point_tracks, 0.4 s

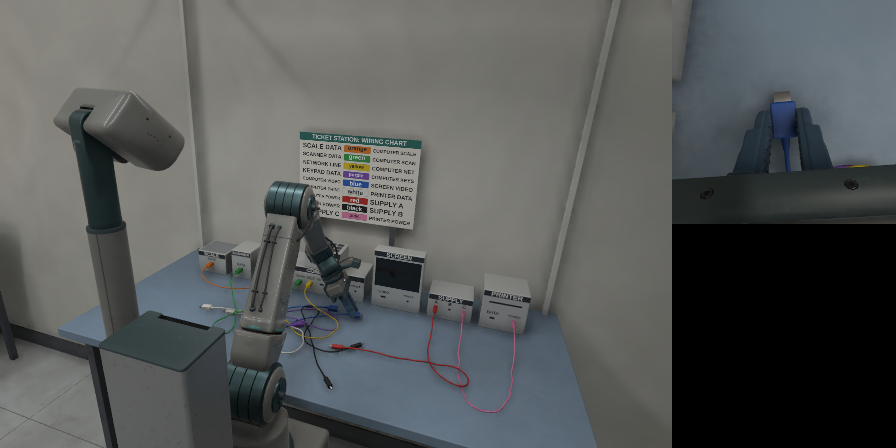R 54 271 1265, 47 86 21, -15 32 -94, 20. Base. Camera 701, 3 -94 -33
0: (334.4, 278.2, 1.239)
1: (353.2, 306.9, 1.283)
2: (351.8, 313.5, 1.246)
base: (0.000, 0.000, 0.000)

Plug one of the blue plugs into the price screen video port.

0: (343.1, 261.8, 1.199)
1: (360.0, 290.0, 1.255)
2: (361.8, 293.1, 1.237)
